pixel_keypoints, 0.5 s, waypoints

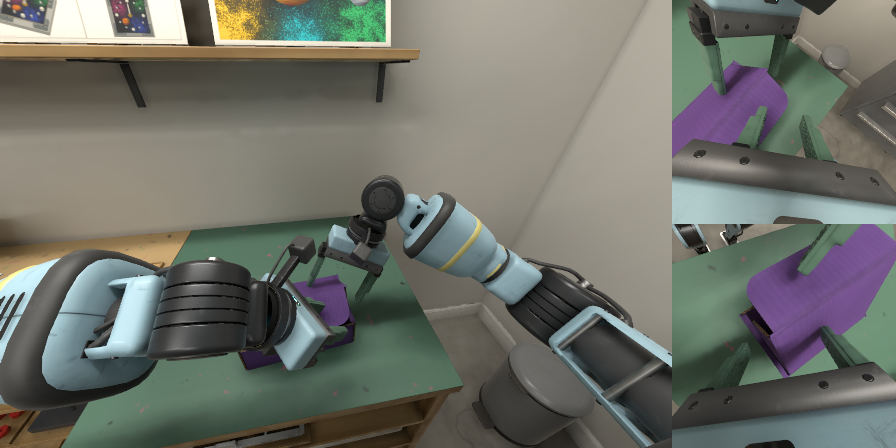R 0 129 471, -39 85 36, -92 -34 -19, 96. L -13 152 366, 48 37 80, 64 47 -61, 46. Base. Head -12 34. Camera 485, 0 -83 -56

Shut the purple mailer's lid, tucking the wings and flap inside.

R524524485524608486473585488 L437659499494669533484650469 B500500500 E500500
